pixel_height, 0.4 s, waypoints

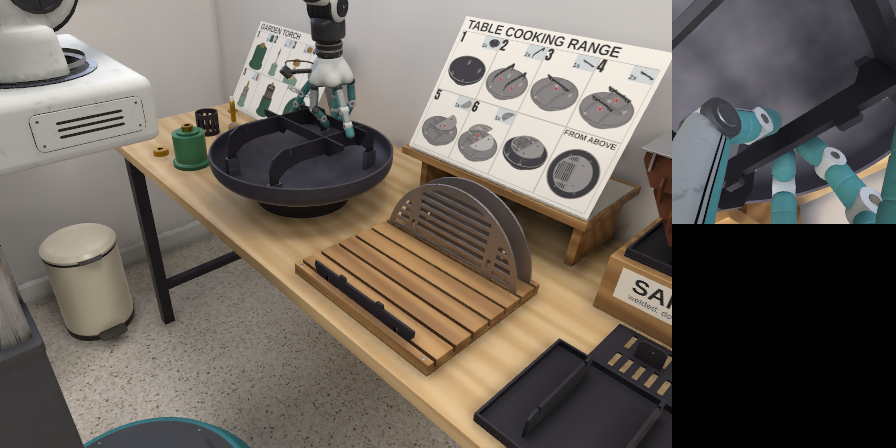R -5 423 1145, 4 100 3, 77 -5 64, 17, tips 0 -17 146, 102 -32 138, 10 13 147, -10 13 147, -104 -33 137. Base. Camera 568, 1 53 85, 100 -1 0

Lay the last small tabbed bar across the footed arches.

R331113158500500500505t500498500i511496492m501502500r499502500l493498495 B500500500
